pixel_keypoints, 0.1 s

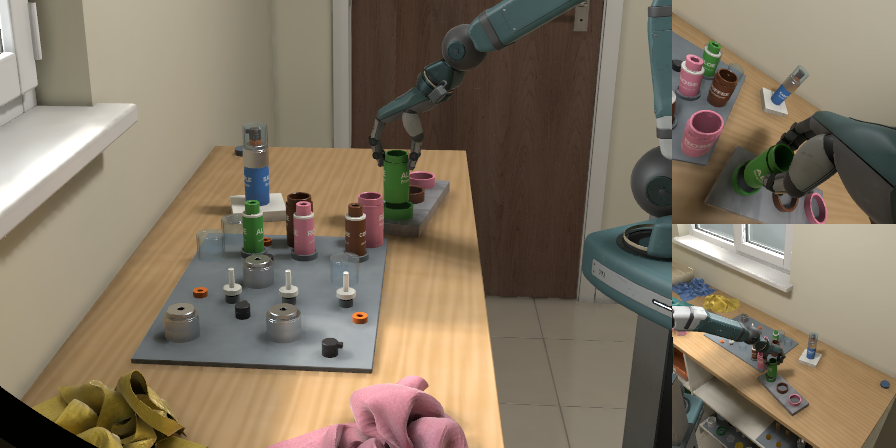R 109 -114 1664, 1 94 35, -86 -17 47, 38, tips 16 20 124, 24 73 125, 6 73 125. Base. Camera 1411, -1 -94 -35

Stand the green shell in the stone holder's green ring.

R562306499571408501549403497t500520496i499489498m500491497 B500500500
